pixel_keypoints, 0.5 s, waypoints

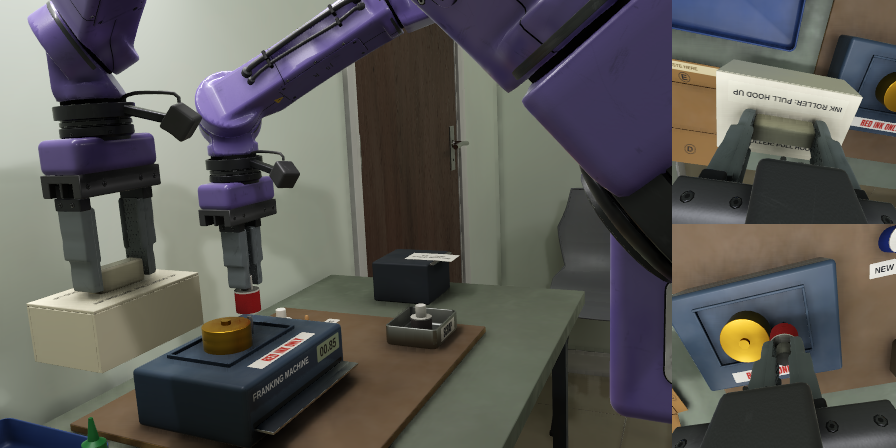R -115 67 836, 7 98 17, 50 -18 85, 14. L -205 42 612, 7 98 17, 47 -18 86, 55. Base. Camera 1154, -7 -98 -17

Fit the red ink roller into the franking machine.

R401446502405589509415582495 L263373500305553493252578507 B500500500
